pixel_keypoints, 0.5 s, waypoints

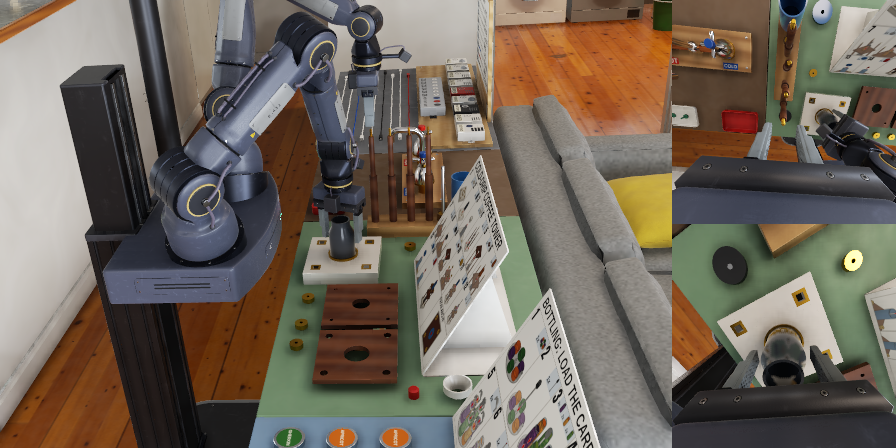R 14 23 1791, 7 88 46, 89 16 -43, 73. L 80 -250 1826, 7 89 46, -7 46 -88, 34. Base. Camera 933, -7 -88 -46

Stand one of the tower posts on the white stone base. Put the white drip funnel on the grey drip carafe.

R500407479 L530267500 B500500500
